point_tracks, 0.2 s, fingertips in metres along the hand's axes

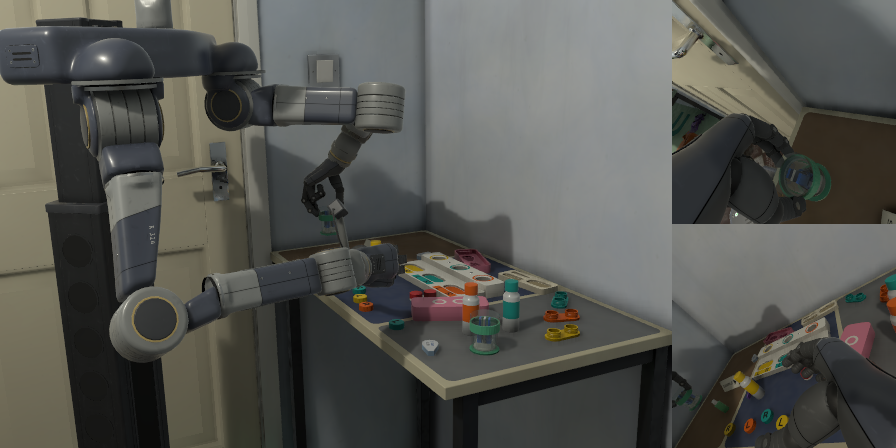R 56 63 1340, -23 6 97, 97 -9 23, 85, tips 15 -3 124, 21 96 125, 4 97 125, -12 97 121, -27 94 107. L -27 -34 1743, 10 96 25, 94 -1 -33, 41, tips 14 -13 124, 24 -70 126, 7 -67 125, -10 -43 55, -22 -42 51. Base. Camera 495, -4 -97 -23
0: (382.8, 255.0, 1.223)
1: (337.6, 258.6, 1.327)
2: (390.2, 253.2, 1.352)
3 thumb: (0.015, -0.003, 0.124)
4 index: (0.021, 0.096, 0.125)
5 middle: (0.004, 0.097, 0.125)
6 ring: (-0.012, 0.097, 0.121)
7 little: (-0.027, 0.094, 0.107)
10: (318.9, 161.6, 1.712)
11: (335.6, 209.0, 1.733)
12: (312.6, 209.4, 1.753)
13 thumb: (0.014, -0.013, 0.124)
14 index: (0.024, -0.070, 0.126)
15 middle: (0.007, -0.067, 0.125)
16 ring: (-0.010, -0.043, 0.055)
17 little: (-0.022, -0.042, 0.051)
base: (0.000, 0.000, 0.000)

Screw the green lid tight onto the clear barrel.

0: (382.9, 255.1, 1.223)
1: (337.6, 258.6, 1.327)
2: (390.3, 253.2, 1.352)
7 little: (-0.027, 0.097, 0.106)
10: (316.6, 165.8, 1.746)
11: (330.9, 211.9, 1.772)
12: (313.6, 212.5, 1.785)
13 thumb: (0.018, -0.052, 0.113)
14 index: (0.021, -0.049, 0.119)
15 middle: (0.006, -0.053, 0.119)
